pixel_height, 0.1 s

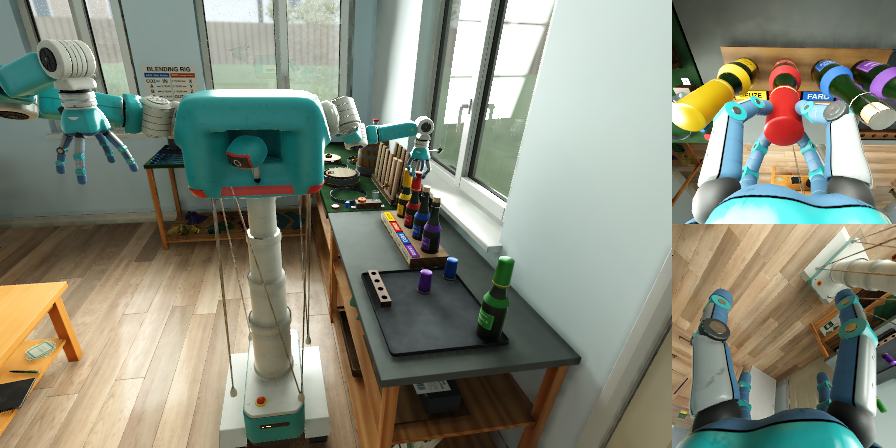R -511 245 760, 0 100 0, 99 0 15, 126, tips 0 -73 123, 72 0 123, 0 72 123, -72 0 123. L 365 501 1524, -1 100 1, 81 1 -58, 37, tips 0 26 123, 25 0 123, 0 -25 123, -25 0 123. Base. Camera 793, 1 44 90, 100 -2 0

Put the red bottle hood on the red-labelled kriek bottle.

R097167548t500500500i500500500m500500500r500500500 L416178272500501500485t500498499i497500499m500504499r504500499 B500500500
